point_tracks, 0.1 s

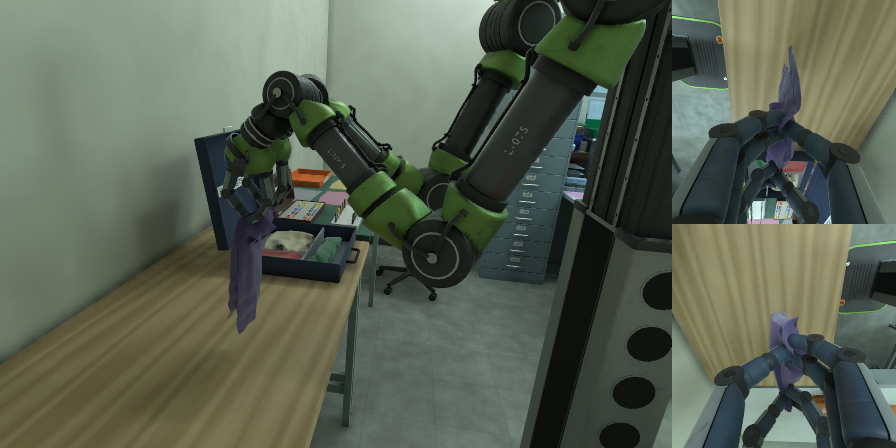R -149 -43 870, -12 97 23, 98 15 -12, 0, tips 0 -1 142, 12 12 144, -12 8 147. L -164 -17 792, -9 91 41, -98 -15 11, 0, tips 0 7 143, 12 -8 144, -12 -5 145. Base. Camera 1356, 5 -95 -31
0: (268.2, 143.6, 0.843)
1: (258.6, 201.3, 0.871)
2: (267.9, 202.7, 0.869)
3: (0.000, -0.001, 0.142)
4: (0.012, 0.012, 0.144)
5: (-0.012, 0.008, 0.147)
10: (248.9, 151.6, 0.743)
11: (243.2, 213.0, 0.793)
12: (253.4, 214.6, 0.791)
13: (0.000, 0.007, 0.143)
14: (0.012, -0.008, 0.144)
15: (-0.012, -0.005, 0.145)
base: (0.000, 0.000, 0.000)

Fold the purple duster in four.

0: (268.1, 143.6, 0.843)
1: (258.6, 201.3, 0.871)
2: (267.9, 202.7, 0.869)
3: (0.000, 0.021, 0.127)
4: (0.012, -0.002, 0.137)
5: (-0.012, -0.017, 0.133)
10: (249.0, 151.6, 0.743)
11: (243.2, 213.0, 0.793)
12: (253.4, 214.6, 0.791)
13: (0.000, -0.017, 0.128)
14: (0.012, 0.009, 0.136)
15: (-0.012, 0.016, 0.134)
